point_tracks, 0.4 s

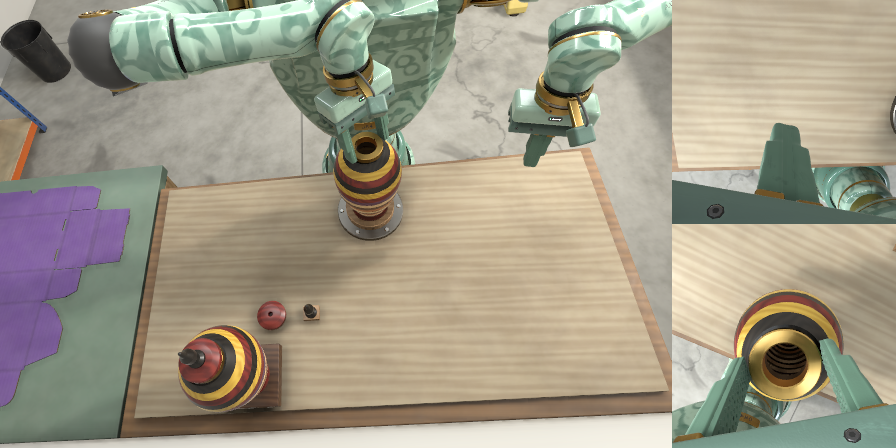R 51 -134 676, 23 56 79, -78 59 -19, 59. L 327 -111 680, 9 55 83, -97 -13 19, 0. Base. Camera 1679, -11 -43 -90
0: (350.8, 81.9, 0.581)
1: (383.4, 129.2, 0.684)
2: (347.1, 155.6, 0.669)
10: (556.5, 99.3, 0.580)
11: (524.1, 156.2, 0.682)
12: (536.9, 157.4, 0.678)
base: (0.000, 0.000, 0.000)

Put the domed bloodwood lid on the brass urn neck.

0: (350.5, 79.6, 0.577)
1: (387.1, 124.7, 0.682)
2: (342.0, 157.2, 0.663)
10: (556.5, 99.3, 0.580)
11: (524.2, 156.2, 0.682)
12: (536.9, 157.4, 0.678)
